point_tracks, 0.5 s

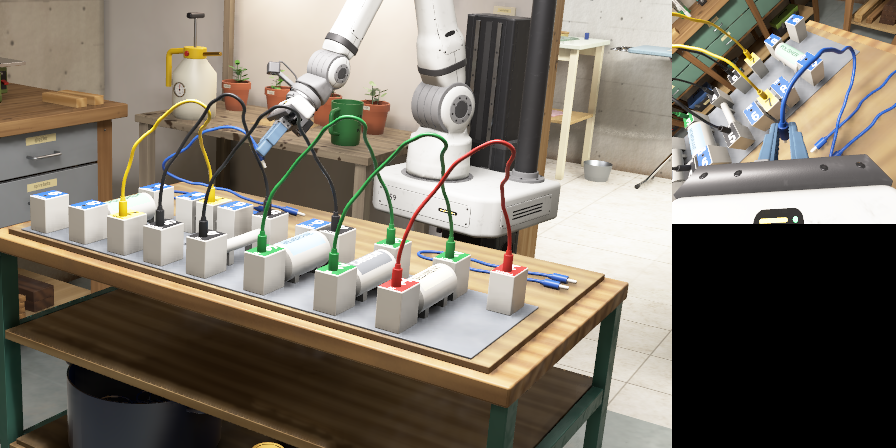R -147 -146 1929, -59 75 -28, -40 3 92, 13. Base. Camera 1424, 6 -96 -28
0: (297.1, 105.0, 1.963)
1: (263.0, 148.0, 1.914)
2: (257.5, 149.7, 1.944)
base: (0.000, 0.000, 0.000)

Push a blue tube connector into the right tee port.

0: (258.7, 111.5, 1.949)
1: (221.2, 148.3, 1.886)
2: (215.3, 147.9, 1.901)
